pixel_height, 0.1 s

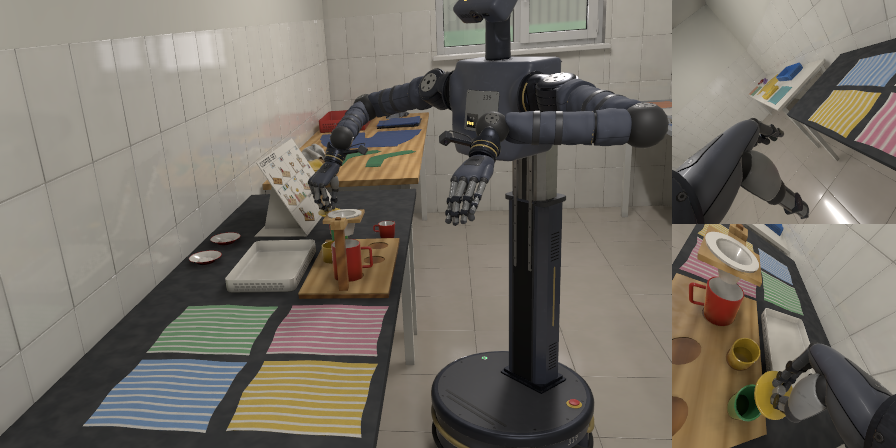R -71 555 1895, 0 100 0, -68 0 -74, 7, tips 16 28 124, 23 49 125, 6 51 126, -10 43 56, -22 42 51. L 231 423 1291, -14 97 -22, 51 26 82, 96, tips 15 12 123, 21 -104 125, 4 -106 126, -13 -106 122, -28 -104 102. Base. Camera 706, -3 31 95, 100 8 0

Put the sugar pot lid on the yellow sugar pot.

R328210151500500500493t501514497i498494498m500492496r500500500l500500500 L461216283500500500499t500500500i500498500m500500500r500501500l500499499 B500500500
